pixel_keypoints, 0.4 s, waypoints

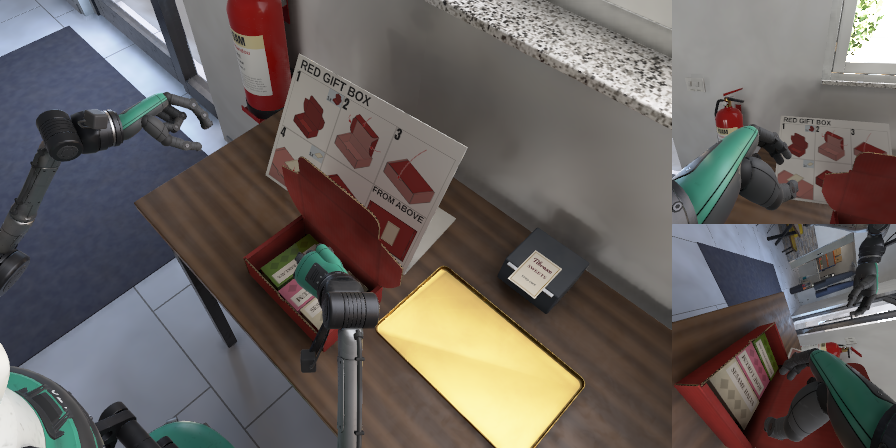R -11 100 896, 31 12 94, -80 -51 33, 64, tips 15 7 125, 24 86 125, 6 86 126, -10 40 66, -21 39 59. L -246 -162 901, 75 37 54, -27 93 -26, 30, tips 15 -25 124, 24 -69 125, 6 -70 126, -10 -40 66, -22 -39 59. Base. Camera 925, -3 -57 -82

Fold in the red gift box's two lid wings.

R486626462534610465494579461t500500500i500500500m500500500r500500500l500500500 L344322431393399463408356456t500501500i500500501m500500500r500500500l500500500 B500500500
